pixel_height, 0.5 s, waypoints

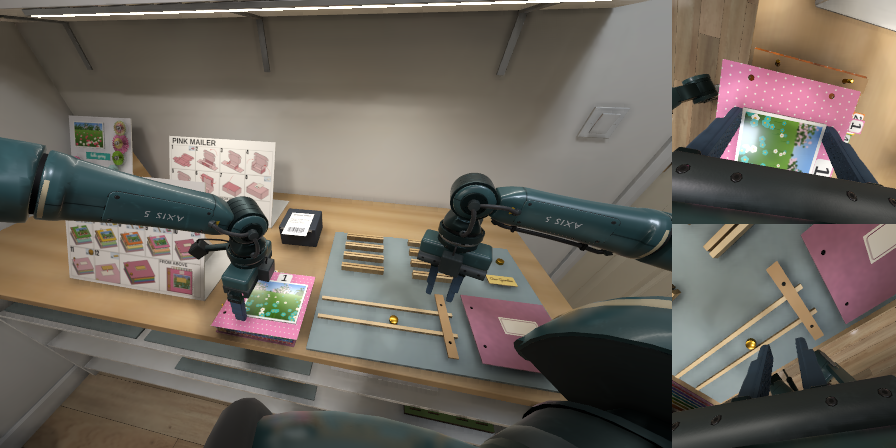R 213 385 281, -1 99 -13, 85 -6 -52, 28. L -183 421 300, -17 99 3, 16 0 99, 94. Base. Camera 510, 0 61 80, 100 0 0

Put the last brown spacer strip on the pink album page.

R452311069514456501500 L252292090501500500491 B500500500
